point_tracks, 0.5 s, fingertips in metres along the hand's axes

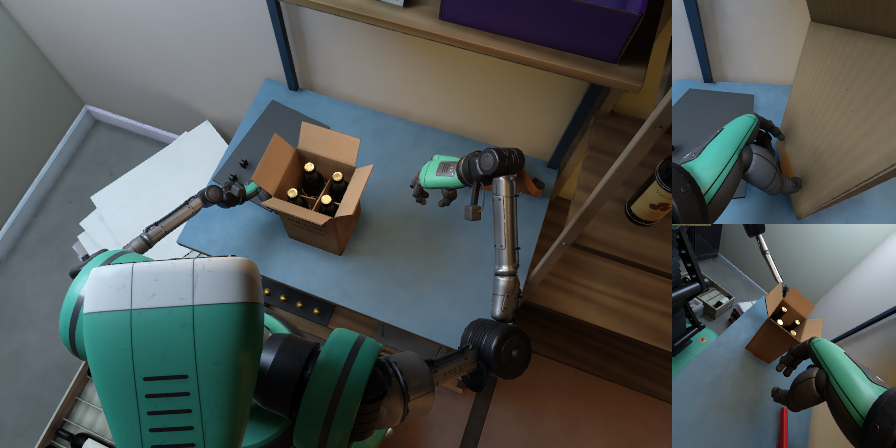R 204 -51 1192, 8 40 91, -93 -31 22, 23, tips 15 28 125, 24 65 126, 7 66 126, -10 40 66, -22 39 59. L -124 -63 1528, 74 50 45, -38 86 -33, 42, tips 14 -8 125, 15 -87 126, 7 -43 71, -10 -40 63, -21 -39 57. Base. Camera 1448, -8 -39 -92
0: (437.0, 171.0, 1.083)
1: (441.8, 201.8, 1.188)
2: (422.3, 195.7, 1.197)
3 thumb: (0.015, 0.028, 0.125)
4 index: (0.024, 0.065, 0.126)
5 middle: (0.007, 0.066, 0.126)
6 ring: (-0.010, 0.040, 0.066)
7 little: (-0.022, 0.039, 0.059)
10: (253.1, 175.8, 1.474)
11: (284.3, 209.5, 1.517)
12: (293.6, 189.9, 1.538)
13 thumb: (0.014, -0.008, 0.125)
14 index: (0.015, -0.087, 0.126)
15 middle: (0.007, -0.043, 0.071)
16 ring: (-0.010, -0.040, 0.063)
17 little: (-0.021, -0.039, 0.057)
base: (0.000, 0.000, 0.000)

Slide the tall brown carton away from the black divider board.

0: (437.3, 171.1, 1.083)
1: (442.0, 202.0, 1.188)
2: (422.5, 195.8, 1.197)
4 index: (0.024, 0.066, 0.125)
6 ring: (-0.010, 0.041, 0.065)
7 little: (-0.021, 0.040, 0.059)
10: (270.5, 182.2, 1.463)
11: (300.8, 217.4, 1.504)
12: (311.1, 194.8, 1.529)
13 thumb: (0.015, -0.002, 0.125)
14 index: (0.015, -0.091, 0.126)
15 middle: (0.007, -0.044, 0.069)
16 ring: (-0.010, -0.041, 0.061)
17 little: (-0.021, -0.040, 0.055)
